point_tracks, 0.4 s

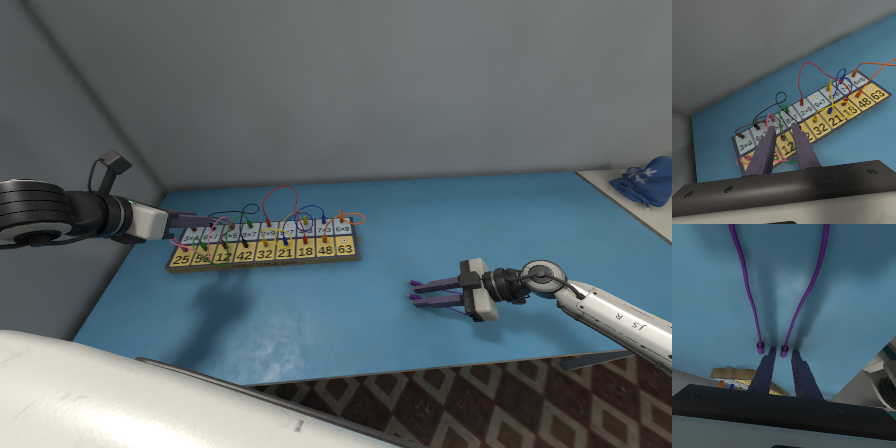R 220 192 593, -68 34 65, -27 71 -65, 29. L -323 -10 523, 16 2 99, 95 26 -16, 29. Base. Head 14 48. Camera 589, 0 -67 -74
0: (466.3, 288.9, 0.515)
1: (418.3, 287.2, 0.608)
2: (417.8, 304.1, 0.577)
10: (145.1, 216.1, 0.404)
11: (205.5, 221.3, 0.519)
12: (187.6, 215.9, 0.527)
base: (0.000, 0.000, 0.000)
head: (0.246, 0.839)

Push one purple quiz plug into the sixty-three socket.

0: (466.2, 288.9, 0.514)
1: (418.2, 291.9, 0.599)
2: (418.0, 298.9, 0.586)
10: (145.0, 216.1, 0.404)
11: (205.5, 221.3, 0.519)
12: (187.6, 215.9, 0.527)
